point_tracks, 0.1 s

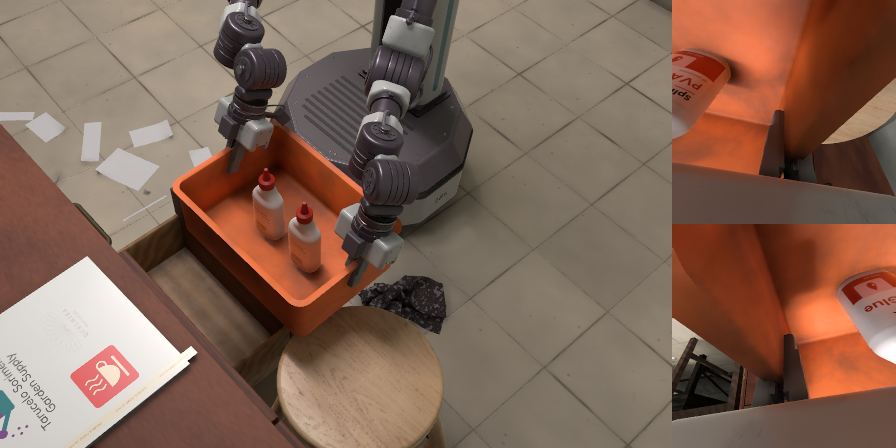R -207 -100 1427, -33 76 56, 69 60 -42, 4. L 22 104 1290, -28 74 61, 69 60 -42, 4. Camera 1636, 4 -60 -80
0: (243.5, 118.9, 1.360)
1: (223.6, 167.9, 1.432)
2: (231.3, 174.8, 1.422)
10: (368.8, 232.0, 1.217)
11: (352.5, 287.0, 1.285)
12: (343.1, 278.4, 1.295)

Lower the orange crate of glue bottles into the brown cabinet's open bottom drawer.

0: (227.6, 116.9, 1.360)
1: (208.9, 166.4, 1.430)
2: (215.3, 172.3, 1.422)
10: (349.9, 228.4, 1.217)
11: (333.5, 282.9, 1.286)
12: (325.7, 275.7, 1.294)
